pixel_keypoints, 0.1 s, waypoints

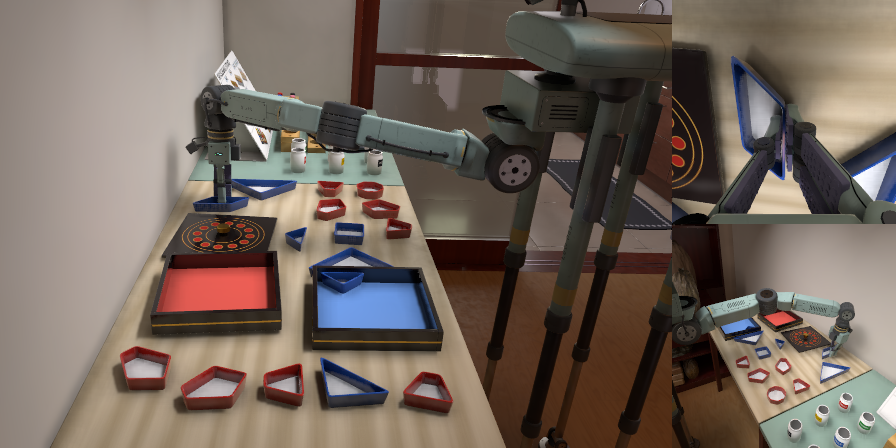R -291 -71 1512, -4 94 34, -4 -34 94, 2. Base. Camera 621, 4 -90 -43

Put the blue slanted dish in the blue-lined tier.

R391370476392441479393440474 B500500500
